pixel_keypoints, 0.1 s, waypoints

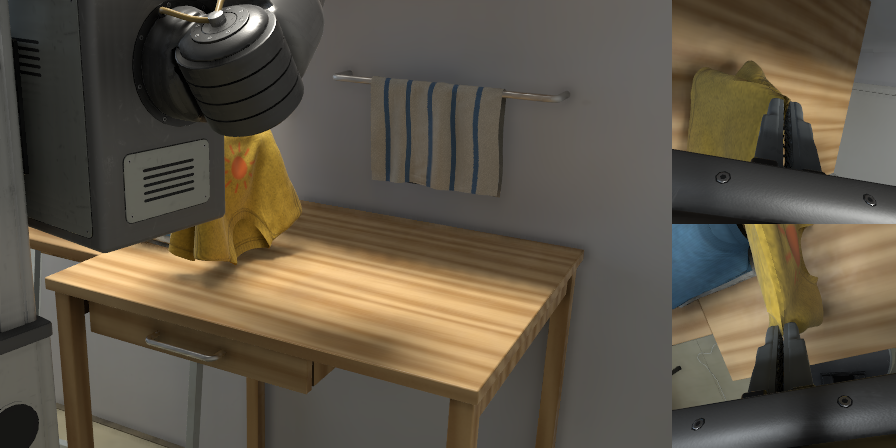R -219 -141 1343, 2 84 54, 84 28 -47, 3. L -137 -180 1479, 64 73 26, 70 -41 -59, 4. Base. Camera 524, 3 -95 -31

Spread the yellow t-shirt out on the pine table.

R355263500359367500367371501 L375268501423343502417350500 B500500500
